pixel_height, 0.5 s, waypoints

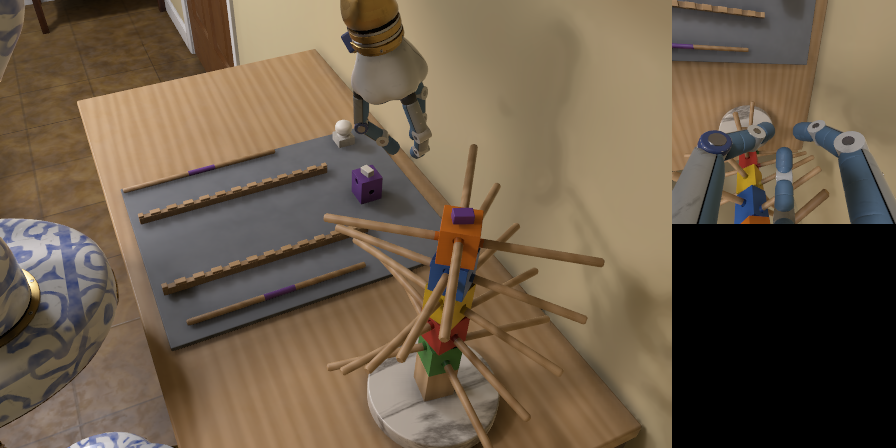R 91 505 694, 29 96 4, 96 -28 -6, 22, tips 0 -19 147, 16 10 146, -16 10 146. Base. Camera 807, 0 68 73, 100 0 0

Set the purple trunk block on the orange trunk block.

R386135191526455517501i500500500m500500500
